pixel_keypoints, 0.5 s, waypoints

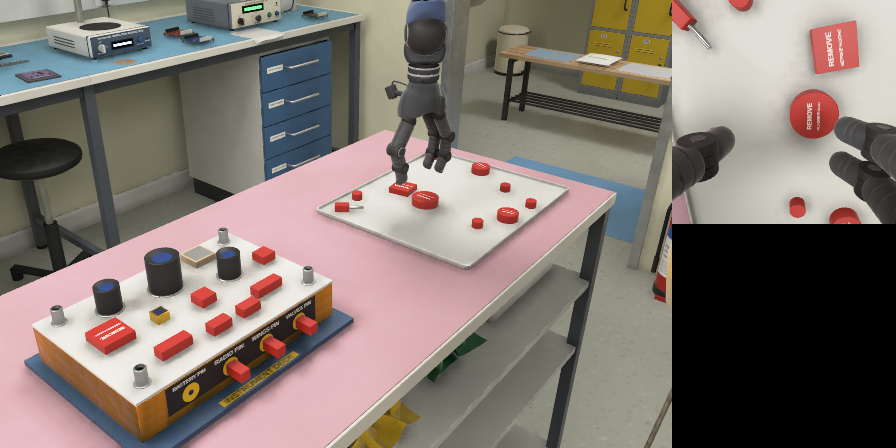R 165 -114 1340, 0 89 45, 72 -31 62, 77, tips 0 -51 176, 15 49 178, -15 49 178. Base. Camera 616, 0 -89 -46

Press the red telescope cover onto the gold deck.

R592352531573445531604424531t500500500i500500500m500500500 B500500500
